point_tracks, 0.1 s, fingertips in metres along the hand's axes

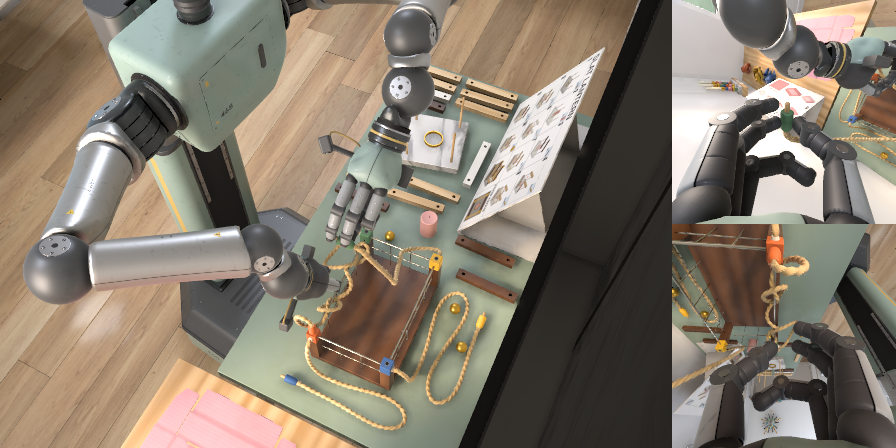R -38 107 1365, 19 11 98, -95 -23 21, 15, tips 0 -16 145, 23 20 147, 0 16 147, -23 -21 97. L 19 18 1094, -37 91 20, 21 -13 97, 11, tips 0 18 147, 23 -15 146, 0 -10 146, -23 22 98. Base. Camera 1442, -6 -52 -85
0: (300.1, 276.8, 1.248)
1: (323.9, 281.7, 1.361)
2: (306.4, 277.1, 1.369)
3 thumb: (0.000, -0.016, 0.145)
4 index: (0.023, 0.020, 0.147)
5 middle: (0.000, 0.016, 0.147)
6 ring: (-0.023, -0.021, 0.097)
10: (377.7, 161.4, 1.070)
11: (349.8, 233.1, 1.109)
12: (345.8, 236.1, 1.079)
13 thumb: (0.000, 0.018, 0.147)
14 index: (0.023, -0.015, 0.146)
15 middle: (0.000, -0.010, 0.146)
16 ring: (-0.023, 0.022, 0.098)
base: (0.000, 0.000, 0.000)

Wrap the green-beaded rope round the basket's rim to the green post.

0: (299.7, 277.1, 1.248)
1: (323.5, 281.9, 1.361)
2: (306.1, 277.3, 1.369)
4 index: (0.023, 0.019, 0.147)
5 middle: (0.000, 0.017, 0.147)
6 ring: (-0.023, -0.021, 0.098)
10: (370.5, 167.1, 1.051)
11: (346.0, 242.9, 1.081)
12: (344.5, 245.1, 1.061)
13 thumb: (0.000, 0.015, 0.145)
14 index: (0.023, -0.015, 0.147)
15 middle: (0.000, -0.005, 0.145)
